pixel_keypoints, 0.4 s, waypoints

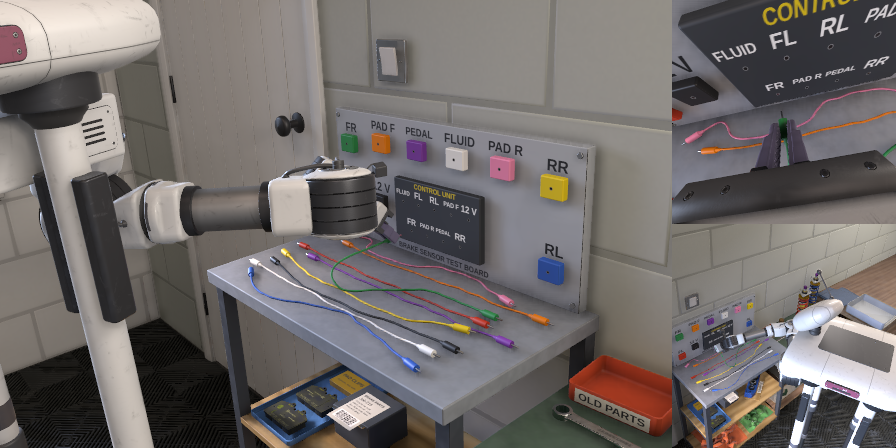R 110 23 1386, 60 48 64, 62 23 -75, 11. Camera 572, -7 -94 -34

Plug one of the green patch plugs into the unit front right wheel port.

R530466513559508509565511515
